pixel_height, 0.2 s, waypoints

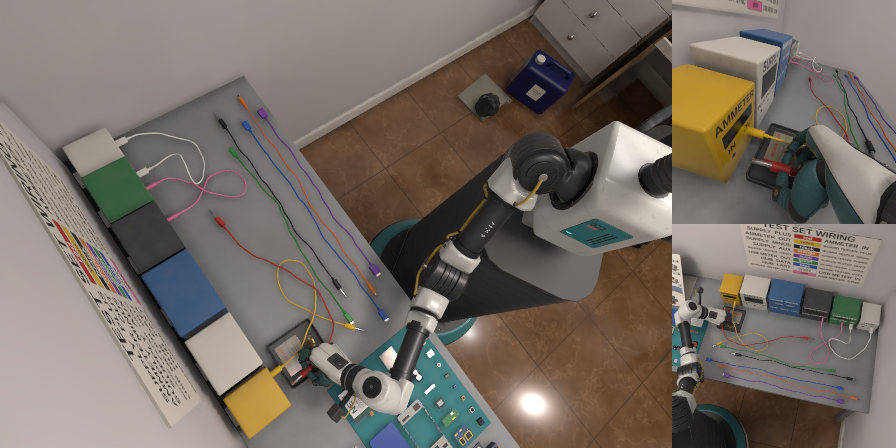R 130 1090 -34, -36 91 -22, -53 0 85, 2, tips 18 34 107, 20 57 107, 7 45 63, -10 44 55, -22 42 50. Base. Camera 1118, 18 94 30, 98 -18 0

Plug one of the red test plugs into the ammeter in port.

R296375023500502500498t502511494i501489493m500500499r500500500l501500500 B500500500
